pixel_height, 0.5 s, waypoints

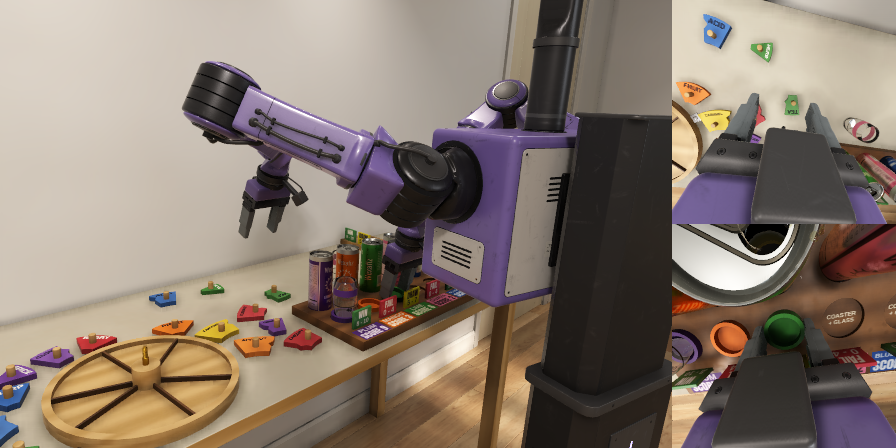R 154 427 1061, -16 97 17, 72 0 69, 54. L -169 290 1075, -26 93 27, 72 0 70, 68. Base. Camera 466, 1 25 97, 100 -4 0

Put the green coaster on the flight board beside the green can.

R393291034488500488494 L258227176500499500500 B500500500
